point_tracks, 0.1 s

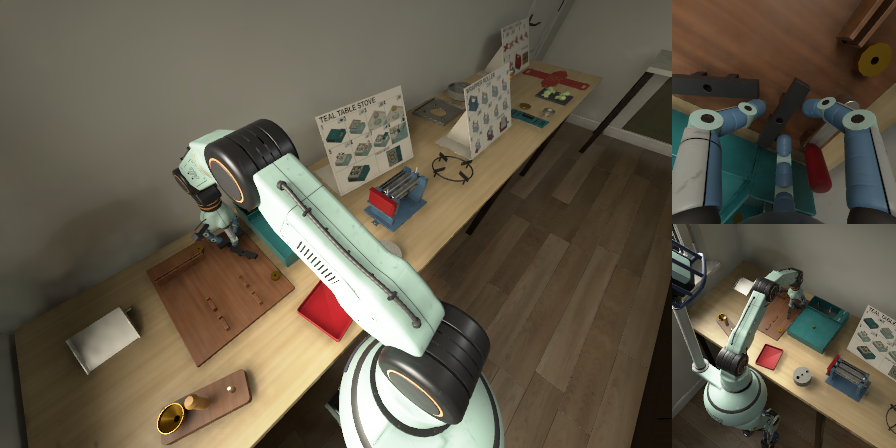R -346 43 816, 1 64 77, -70 -54 46, 44, tips 0 -30 147, 26 15 146, -26 15 146. Base. Camera 700, 0 -63 -78
0: (214.5, 211.2, 0.724)
1: (233.6, 241.8, 0.802)
2: (223.5, 230.6, 0.831)
3: (0.000, -0.030, 0.147)
4: (0.026, 0.015, 0.146)
5: (-0.026, 0.015, 0.146)
base: (0.000, 0.000, 0.000)

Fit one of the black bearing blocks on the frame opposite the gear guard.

0: (214.5, 211.1, 0.724)
1: (231.9, 239.9, 0.806)
2: (225.0, 232.2, 0.826)
3: (0.000, -0.017, 0.146)
4: (0.016, 0.009, 0.146)
5: (-0.016, 0.009, 0.146)
